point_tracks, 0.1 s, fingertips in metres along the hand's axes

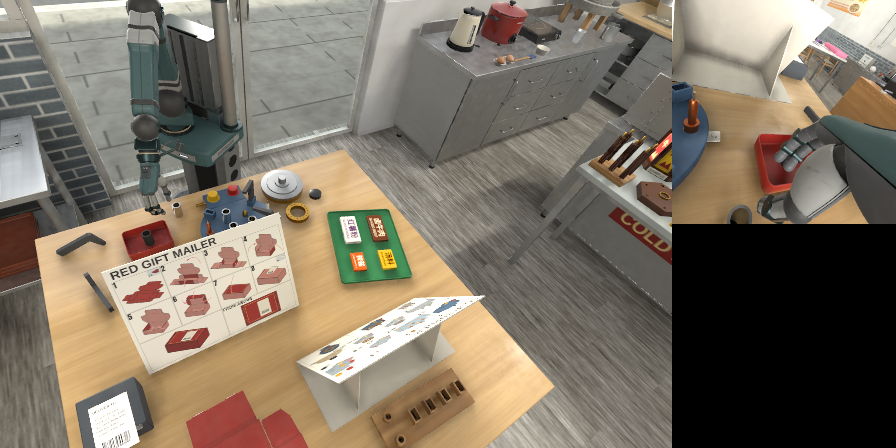R -541 -61 1163, 9 67 74, -15 74 -66, 43, tips 15 18 125, 24 76 125, 6 75 125. Base. Camera 1007, 13 -64 -76
0: (145.0, 174.3, 1.074)
1: (167.3, 196.7, 1.183)
2: (158.3, 210.7, 1.142)
3 thumb: (0.015, 0.018, 0.125)
4 index: (0.024, 0.076, 0.125)
5 middle: (0.006, 0.075, 0.125)
base: (0.000, 0.000, 0.000)

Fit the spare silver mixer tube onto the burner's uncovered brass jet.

0: (153.4, 168.8, 1.096)
1: (174.4, 190.8, 1.206)
2: (166.7, 204.5, 1.166)
3 thumb: (0.015, 0.017, 0.125)
4 index: (0.024, 0.075, 0.125)
5 middle: (0.006, 0.075, 0.126)
